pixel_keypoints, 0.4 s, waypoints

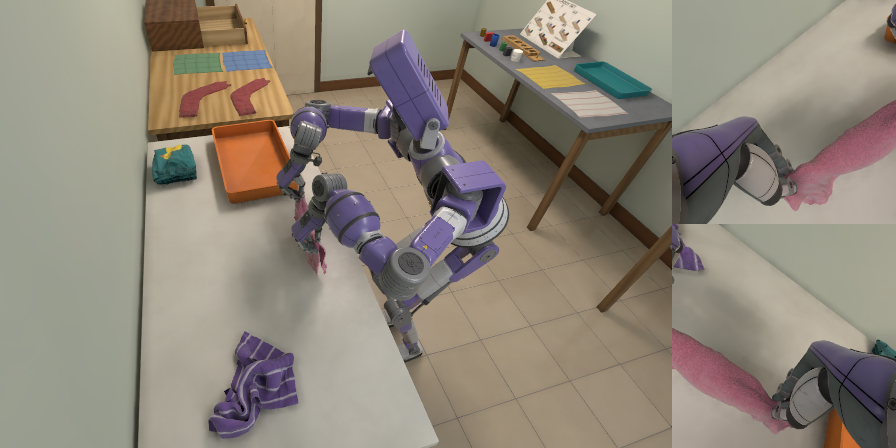R -126 -89 1304, 25 61 75, -93 38 0, 0, tips 15 35 125, 21 50 125, 4 49 125, -13 47 122. L -67 57 1165, 26 62 74, 92 -39 0, 0, tips 16 -35 125, 22 -49 125, 8 -50 126, -12 -47 122. Base. Camera 1034, 5 -70 -71

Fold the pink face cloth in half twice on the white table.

R448419500464456500458460500t504536483i497478489m501491495r500500500 L463489500t503465484i495522489m496512493r500499500 B500500500
